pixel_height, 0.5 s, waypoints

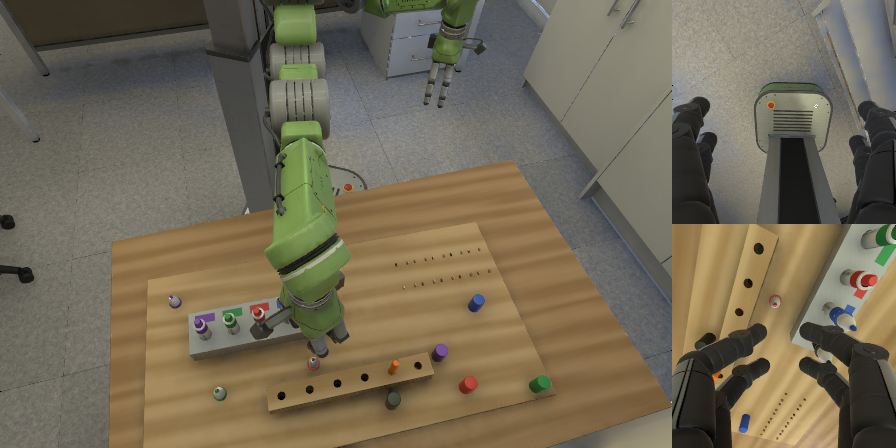R -24 662 236, 0 100 3, -60 -2 80, 28, tips 18 -22 146, 18 22 146, -18 22 147, -18 -22 146. L 290 753 950, 0 100 0, -26 0 -96, 126, tips 18 74 147, 18 -74 147, -18 -74 147, -18 74 147. Base. Camera 831, 2 84 55, 100 -2 0

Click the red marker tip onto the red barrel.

R310334100512392494500t500500500i500501500m500499500r500500500 L437083079500500500500 B500500500
